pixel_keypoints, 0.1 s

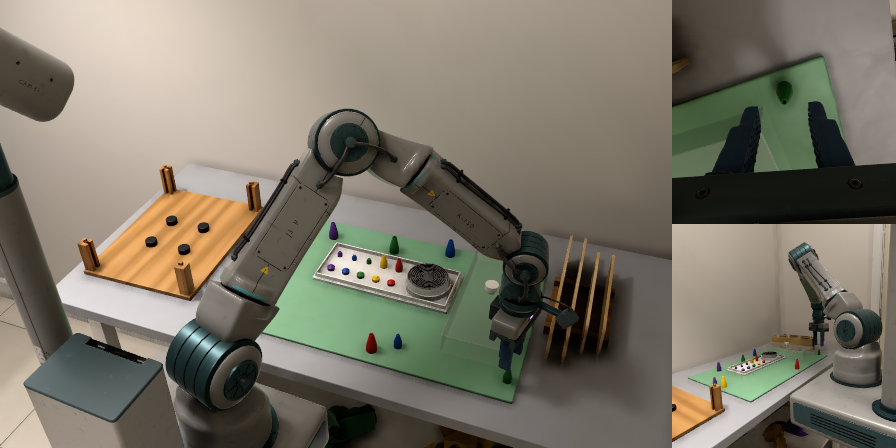R 314 235 1270, 4 81 59, -60 49 -63, 37. Base. Camera 1026, -4 -81 -59

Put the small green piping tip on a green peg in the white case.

R680626504 B500500500
